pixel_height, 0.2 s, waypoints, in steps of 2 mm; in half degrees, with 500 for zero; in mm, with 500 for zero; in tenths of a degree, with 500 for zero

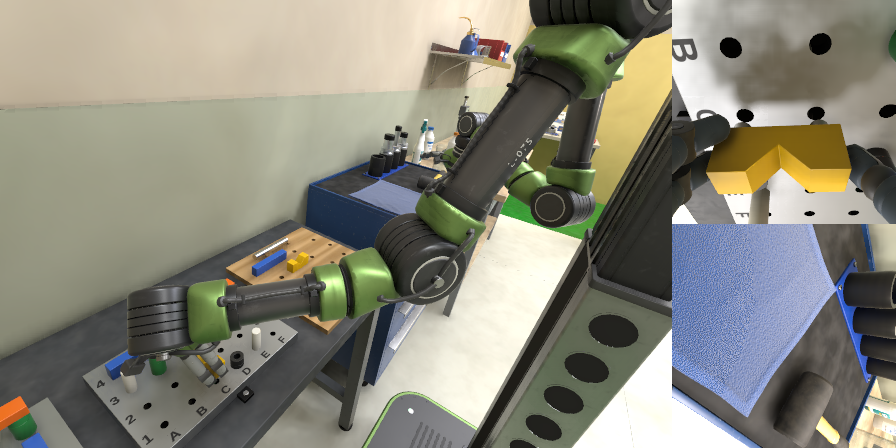R 383 345 1097, -33 67 67, -29 -74 60, 126, tips 0 -75 146, 12 74 147, -12 74 147. L -186 521 402, 21 94 27, -75 -3 67, 63, tips 0 40 145, 12 -39 147, -12 -42 147. Base. Camera 1439, 5 47 88, 99 -11 0

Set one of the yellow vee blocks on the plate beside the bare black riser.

R430174547t500500500i500500500m500500500 L202360456500500500485t500479496i500514498m500521497 B500500500
